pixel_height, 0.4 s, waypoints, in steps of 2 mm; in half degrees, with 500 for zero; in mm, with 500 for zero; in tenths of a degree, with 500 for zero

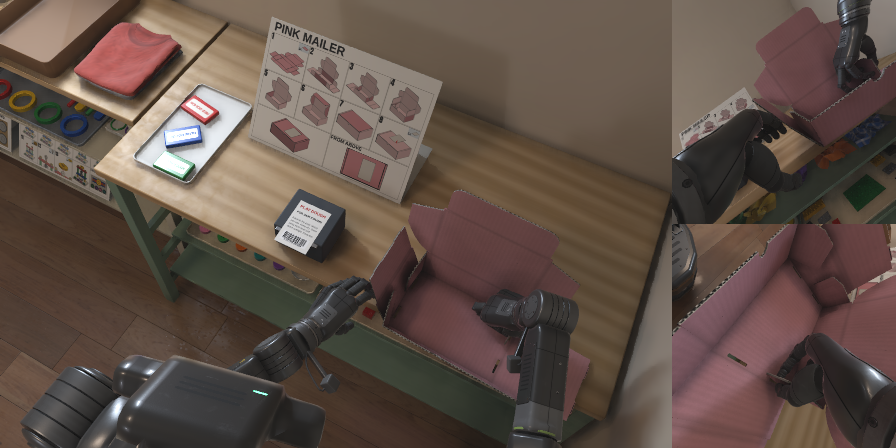R 360 1159 483, 38 92 4, -76 29 58, 24, tips 10 30 124, 19 43 116, 5 96 121, -10 39 104, -28 74 109. L 63 1141 521, 46 78 42, -52 62 -59, 67, tips 15 -6 124, 21 -88 125, 4 -88 125, -12 -88 122, -27 -90 109. Base. Camera 1924, 1 84 54, 100 -1 0

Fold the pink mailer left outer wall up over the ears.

R504336375498499502485t503514496i501494496m505511501r500497499l501499501 L366308401499498501499t500500500i500501500m500500501r500500500l500500501
